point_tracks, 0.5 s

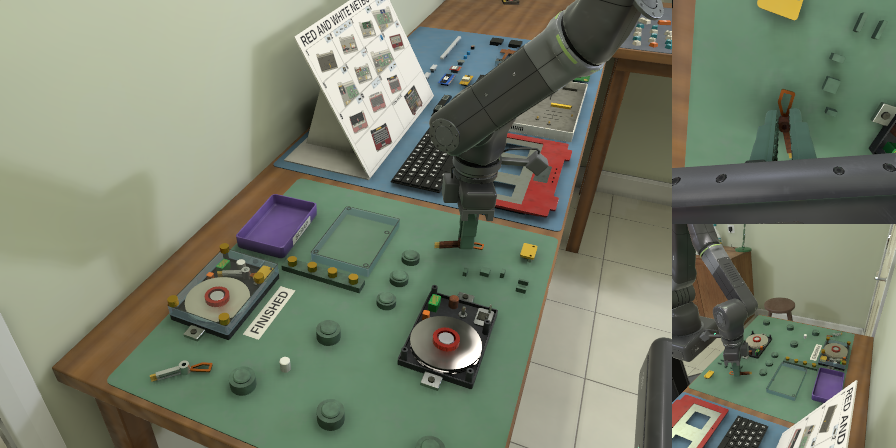R 210 22 951, 2 81 59, -4 59 -81, 11. Base. Camera 616, -2 -81 -59
0: (474.2, 173.1, 0.880)
1: (464.0, 231.1, 0.964)
2: (466.7, 242.7, 0.939)
base: (0.000, 0.000, 0.000)

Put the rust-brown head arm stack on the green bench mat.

0: (473.1, 180.0, 0.888)
1: (463.7, 239.0, 0.967)
2: (465.2, 246.5, 0.951)
